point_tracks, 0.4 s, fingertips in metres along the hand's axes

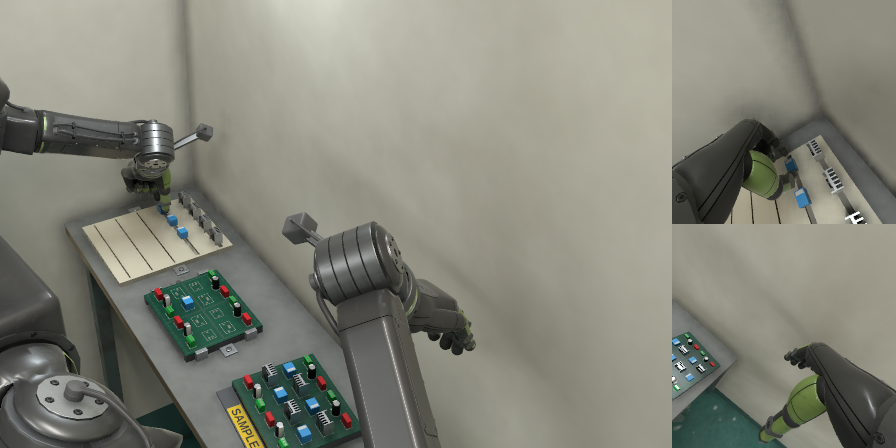R 75 148 873, -6 80 59, 73 -37 57, 96, tips 15 -12 123, 21 106 124, 4 106 125, -13 107 122, -28 104 102. L -344 -47 1557, 6 76 65, 55 51 -66, 14, tips 15 -27 124, 15 -67 125, 7 -44 74, -10 -40 66, -22 -39 60. Base. Camera 940, 6 -80 -59
0: (415.7, 273.8, 0.802)
1: (365.3, 382.5, 0.840)
2: (437.4, 333.8, 0.906)
3 thumb: (0.015, -0.012, 0.123)
4 index: (0.021, 0.106, 0.124)
5 middle: (0.004, 0.106, 0.125)
6 ring: (-0.013, 0.107, 0.122)
7 little: (-0.028, 0.104, 0.102)
10: (146.8, 149.3, 1.479)
11: (163.6, 203.5, 1.546)
12: (156.6, 195.0, 1.568)
13 thumb: (0.015, -0.027, 0.124)
14 index: (0.015, -0.067, 0.125)
15 middle: (0.007, -0.044, 0.074)
16 ring: (-0.010, -0.040, 0.066)
17 little: (-0.022, -0.039, 0.060)
base: (0.000, 0.000, 0.000)

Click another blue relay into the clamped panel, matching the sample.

0: (415.8, 273.8, 0.802)
1: (365.3, 382.5, 0.840)
2: (437.4, 333.8, 0.906)
10: (147.3, 153.5, 1.485)
11: (163.6, 206.8, 1.553)
12: (157.5, 199.4, 1.572)
13 thumb: (0.015, -0.031, 0.124)
14 index: (0.015, -0.063, 0.125)
15 middle: (0.007, -0.043, 0.074)
16 ring: (-0.010, -0.041, 0.065)
17 little: (-0.021, -0.039, 0.059)
